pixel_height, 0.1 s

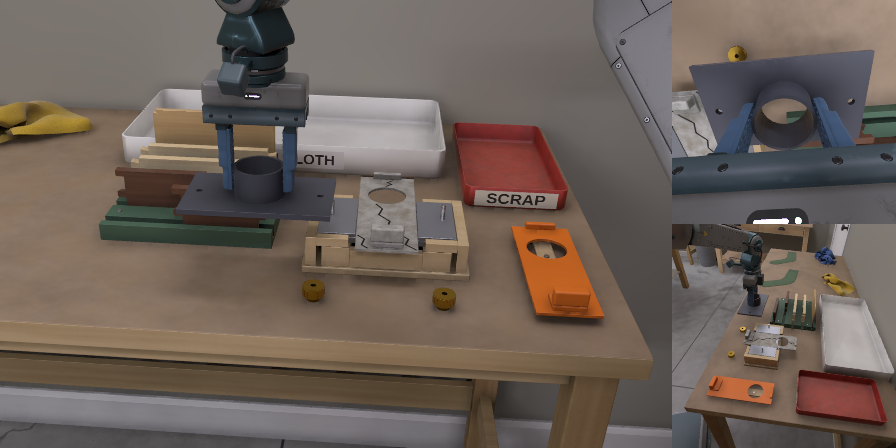R -81 360 785, 0 100 0, -100 0 6, 58. Camera 496, 1 47 88, 100 -2 0

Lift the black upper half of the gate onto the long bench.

R210197121500500500490
